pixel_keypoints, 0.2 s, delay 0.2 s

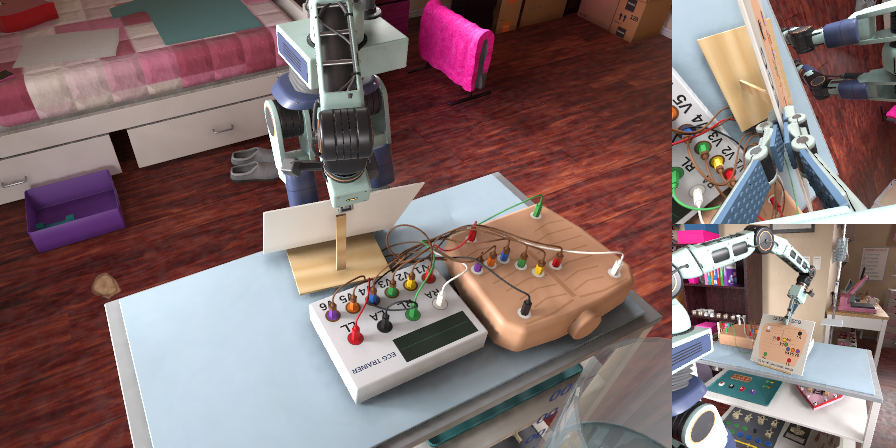R 14 -40 962, 1 28 96, -24 -93 27, 2. Base. Camera 860, 0 -72 -69

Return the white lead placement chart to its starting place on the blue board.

R509435508511489503504451511 B500500500
